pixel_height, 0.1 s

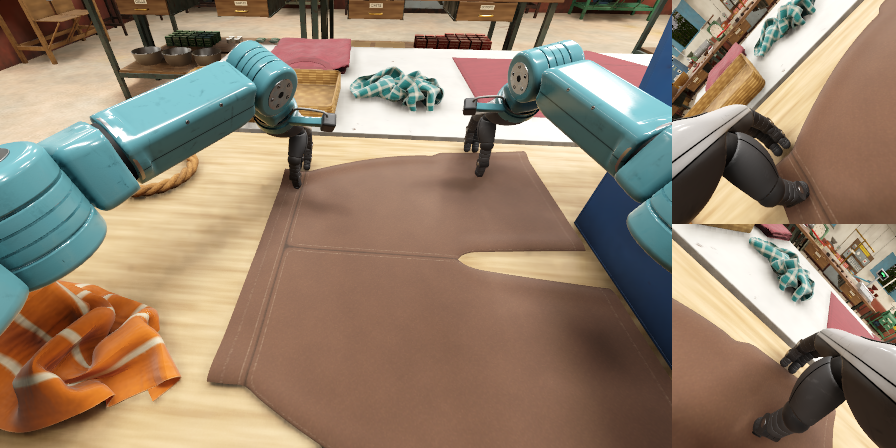R 276 338 573, 0 100 1, 10 -1 99, 73, tips 15 3 125, 21 90 125, 4 91 125. L -66 338 519, 0 100 -3, -12 -3 -99, 48, tips 15 -15 124, 21 -79 125, 4 -78 125. Base. Head 0 42. Camera 354, 0 67 74, 100 0 0

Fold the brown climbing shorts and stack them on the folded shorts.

R474158013499500500491t500503500i500494500m500495500 L299173014500500500491t500496500i500505500m500505500 B500500500 E500501
